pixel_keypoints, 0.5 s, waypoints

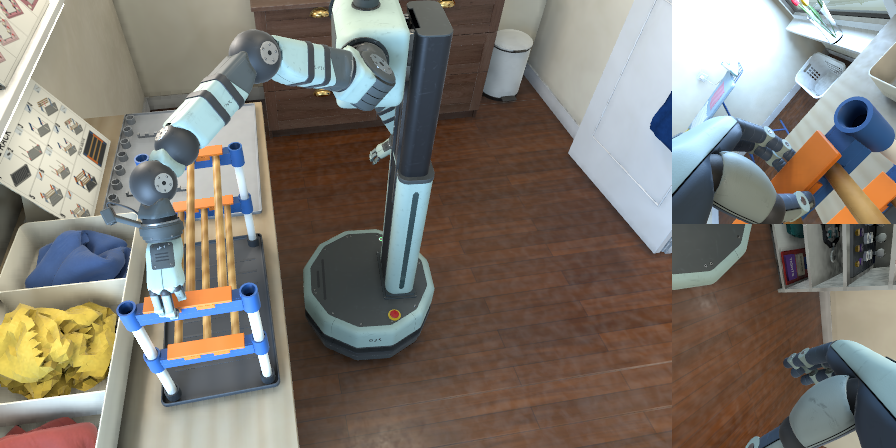R 197 -264 1996, 12 17 98, -95 31 6, 81, tips 13 -10 103, 18 89 104, 3 90 105, -11 90 102. L -274 129 830, 0 69 73, -19 -71 68, 25, tips 11 -20 104, 20 -57 105, 5 -58 105, -8 -36 47. Base. Camera 1854, 0 -67 -74

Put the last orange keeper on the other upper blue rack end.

R547386500560394500536406500 L315541495335593498334630494t500503499i500499500m500498500r500501501 B500500500
